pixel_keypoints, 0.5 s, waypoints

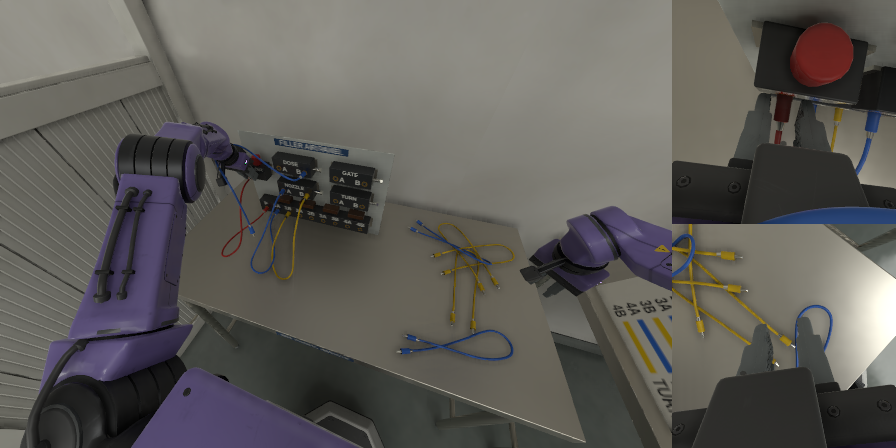R 478 140 519, 25 59 77, 42 65 -63, 25. L -310 -177 815, 16 25 96, 95 22 -21, 25. Base. Head 20 46. Camera 692, 0 -70 -72

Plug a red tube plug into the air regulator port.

R734553500 L380396413409426425398423426 B500500500 E499500
